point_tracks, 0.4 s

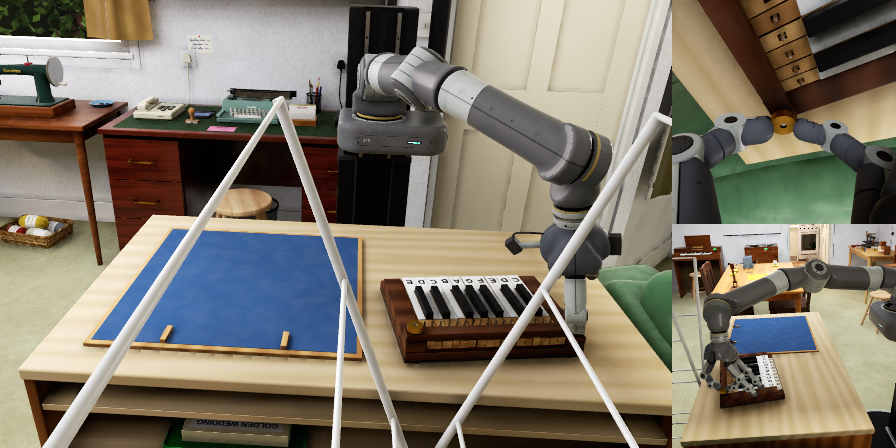R 395 155 896, 18 90 39, 35 -43 84, 17, tips 0 -22 158, 30 125 157, 0 19 161, -30 125 157. Base. Camera 570, 3 -91 -42
0: (573.5, 252.3, 0.850)
1: (574.4, 323.0, 0.881)
2: (573.8, 310.3, 0.912)
3: (0.000, -0.022, 0.158)
4: (0.030, 0.125, 0.157)
5: (0.000, 0.019, 0.161)
6: (-0.030, 0.125, 0.157)
base: (0.000, 0.000, 0.000)

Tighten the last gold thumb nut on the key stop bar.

0: (573.7, 250.4, 0.859)
1: (572.2, 320.1, 0.890)
2: (577.0, 314.1, 0.904)
3: (0.000, -0.018, 0.156)
4: (0.030, 0.120, 0.161)
5: (0.000, 0.013, 0.158)
6: (-0.030, 0.120, 0.161)
